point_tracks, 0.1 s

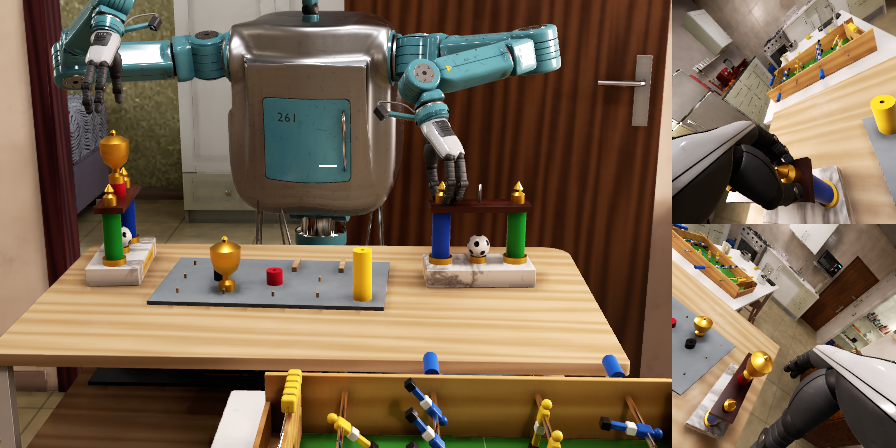R -449 -239 1939, 1 96 28, -18 27 -94, 96, tips 15 -12 123, 21 106 124, 4 106 125. L 197 -53 1822, 0 96 28, -51 -24 83, 25, tips 15 -26 125, 24 -67 125, 7 -67 125. Base. Camera 617, -1 -96 -27
0: (101.7, 39.3, 1.906)
1: (117.7, 96.7, 1.994)
2: (93.8, 105.9, 1.884)
3: (0.015, -0.012, 0.123)
4: (0.021, 0.106, 0.124)
5: (0.004, 0.106, 0.125)
10: (443.6, 129.8, 1.789)
11: (434.6, 191.3, 1.841)
12: (449.3, 196.7, 1.803)
13: (0.015, -0.026, 0.125)
14: (0.024, -0.067, 0.125)
15: (0.007, -0.067, 0.125)
base: (0.000, 0.000, 0.000)

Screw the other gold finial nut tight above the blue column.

0: (101.6, 39.2, 1.906)
1: (117.6, 96.7, 1.994)
2: (93.7, 105.9, 1.884)
10: (443.7, 129.6, 1.789)
11: (430.9, 192.5, 1.833)
12: (453.7, 195.2, 1.812)
